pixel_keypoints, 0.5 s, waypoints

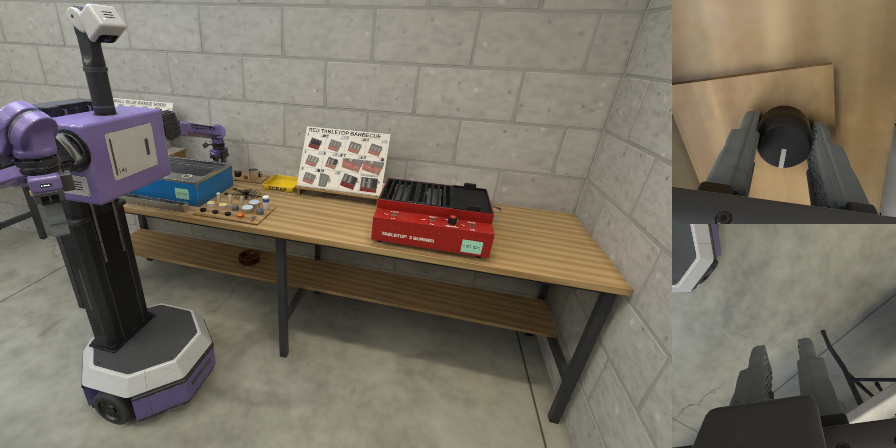R -586 6 779, -4 90 43, 64 35 -68, 24. L -653 -307 2086, -4 90 44, 50 -36 79, 39. Base. Camera 682, 4 -90 -43

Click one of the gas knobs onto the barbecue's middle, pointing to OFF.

R207422500 L383380494388410491382412497 B500500500
